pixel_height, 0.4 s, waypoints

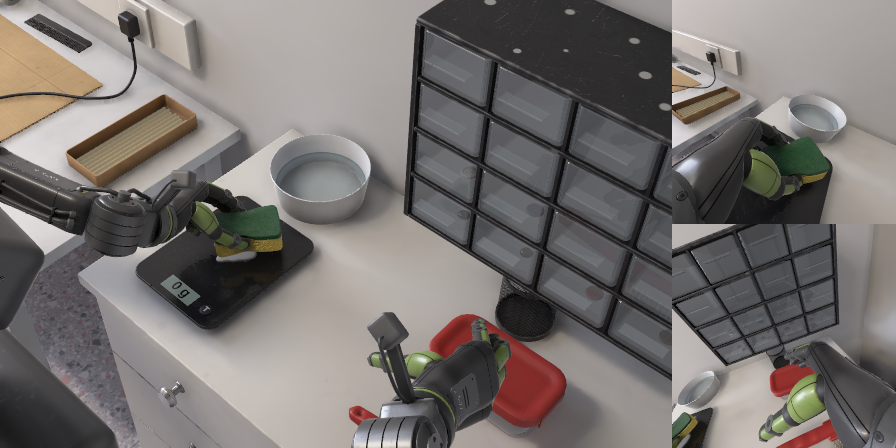R 94 788 589, -25 59 77, 95 0 31, 96, tips 15 -12 123, 21 106 124, 4 106 125, -13 107 122, -28 104 102. L -147 956 924, 69 72 7, 10 0 -99, 39, tips 20 -18 125, 21 -73 126, 4 -72 126, -10 -40 66, -21 -39 59. Camera 1017, -1 72 70, 100 1 0

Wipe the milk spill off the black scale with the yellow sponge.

R430345229500500500500 L239232053500500500485t499492500i500505499m500504499r500500500l500500500
